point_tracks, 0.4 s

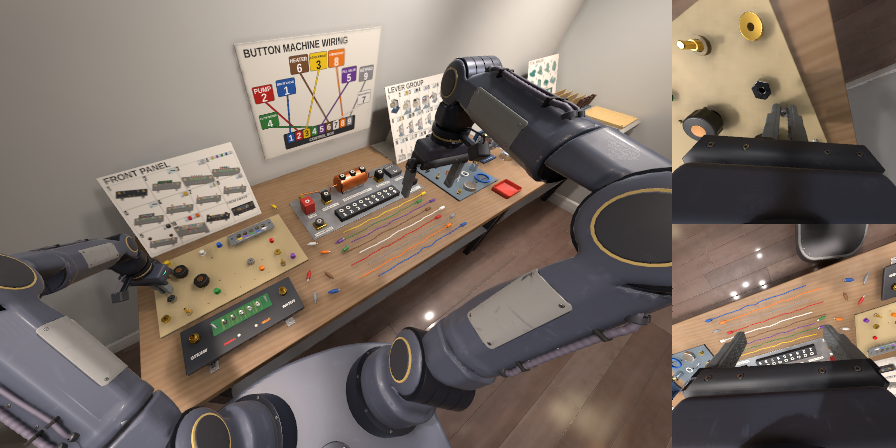R 222 -90 541, 0 66 75, -95 23 -20, 110. L -546 210 719, 0 65 76, -100 3 -2, 11. Base. Camera 705, 0 -66 -75
0: (445.4, 138.9, 0.451)
1: (449.7, 180.4, 0.554)
2: (403.0, 191.1, 0.528)
10: (140.6, 269.9, 0.628)
11: (160.2, 288.6, 0.719)
12: (170.0, 288.3, 0.720)
base: (0.000, 0.000, 0.000)

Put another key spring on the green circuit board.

10: (133.6, 264.7, 0.605)
11: (156.6, 284.6, 0.696)
12: (163.1, 284.5, 0.696)
